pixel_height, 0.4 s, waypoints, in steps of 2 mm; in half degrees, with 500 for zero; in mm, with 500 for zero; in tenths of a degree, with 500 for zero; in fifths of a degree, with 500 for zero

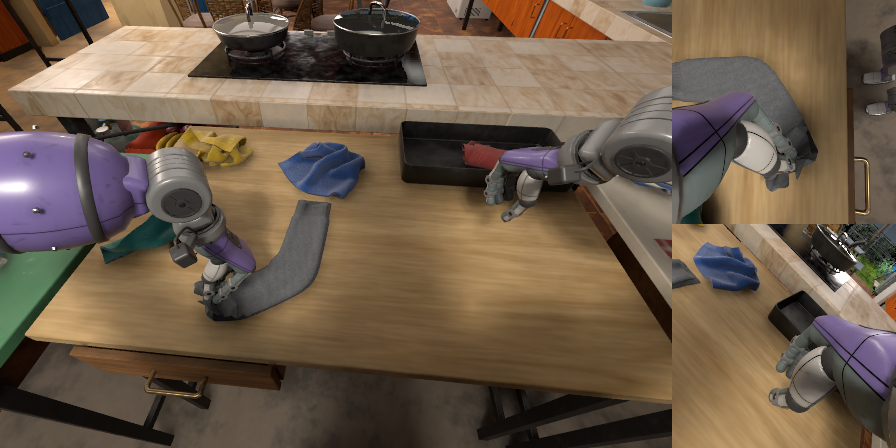R 277 352 350, 0 100 0, -20 0 98, 22, tips 15 28 124, 21 65 125, 4 65 125, -13 66 122. L -202 452 240, -50 82 -27, -72 -57 -39, 0, tips 14 -37 126, 22 -49 125, 4 -51 126, -13 -47 122. Base. Head 0 49. Camera 1305, 0 75 66, 100 0 0

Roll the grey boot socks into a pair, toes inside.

R500205476500500500501t500500500i500501500m500500500r500500500 L220291427497500506500t503479493i498510496m500506497 B500501500 E500500
